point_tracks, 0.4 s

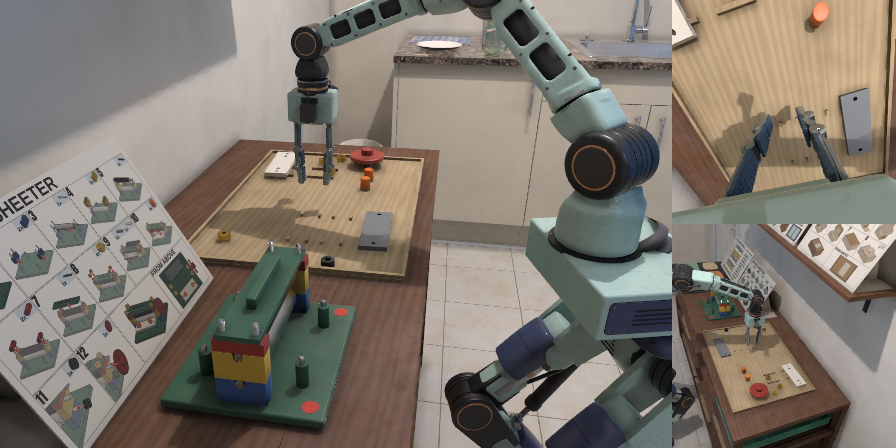R -48 -111 1274, 0 90 43, 98 8 -18, 44. Base. Camera 548, -1 -90 -44
0: (312.2, 119.2, 1.222)
1: (299.3, 171.6, 1.279)
2: (327.4, 173.5, 1.268)
base: (0.000, 0.000, 0.000)

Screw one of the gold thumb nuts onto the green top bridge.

0: (313.0, 121.2, 1.234)
1: (300.1, 173.0, 1.292)
2: (327.9, 174.9, 1.281)
